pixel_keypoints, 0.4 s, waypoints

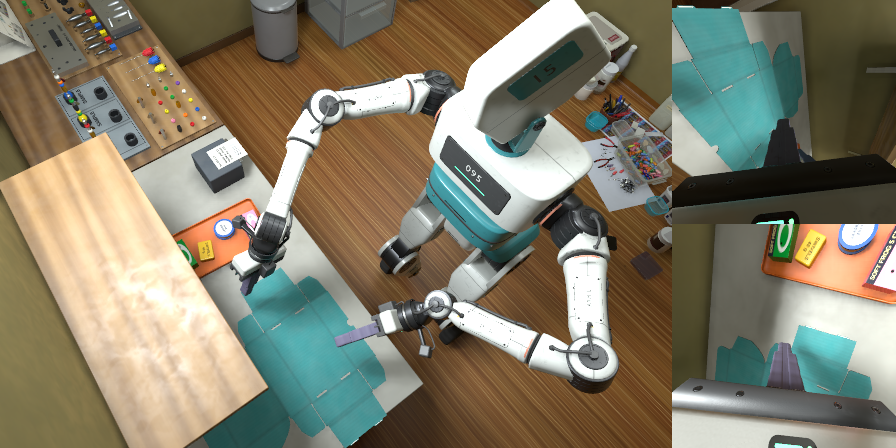R -231 168 1271, -34 61 71, 68 -36 64, 0. L 13 277 1169, -83 39 39, -46 -11 -88, 0. Base. Camera 2120, 4 -46 -89

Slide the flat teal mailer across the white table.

R417568502401610498409604502 L552678498501688487506697487
